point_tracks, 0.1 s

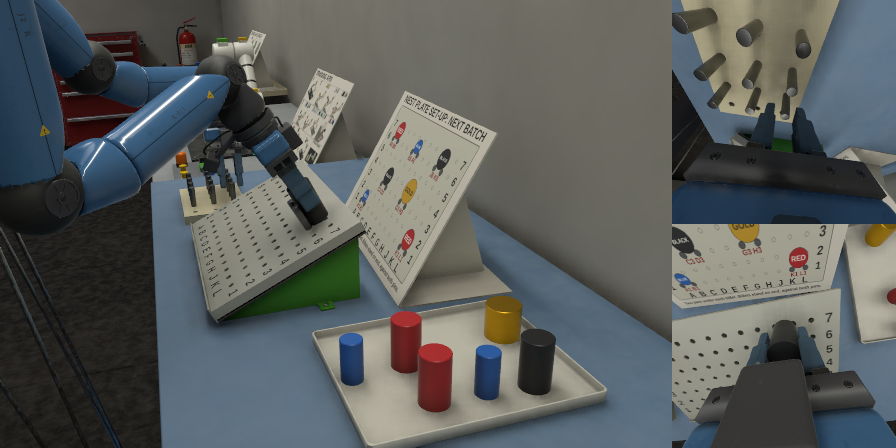R -48 -44 1002, 53 73 43, 27 33 -90, 39. L -237 -95 1417, 11 99 7, 96 -13 25, 27. Base. Camera 474, -4 -93 -36
0: (261.2, 136.4, 0.950)
1: (300.7, 190.2, 1.029)
2: (309.3, 200.9, 0.975)
10: (223.9, 128.0, 1.409)
11: (240.8, 179.8, 1.422)
12: (220.2, 182.1, 1.411)
base: (0.000, 0.000, 0.000)

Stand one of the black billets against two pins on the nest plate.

0: (261.0, 136.8, 0.950)
1: (300.5, 191.8, 1.025)
2: (307.7, 200.7, 0.980)
10: (224.4, 135.5, 1.415)
11: (241.5, 187.0, 1.430)
12: (221.0, 189.4, 1.419)
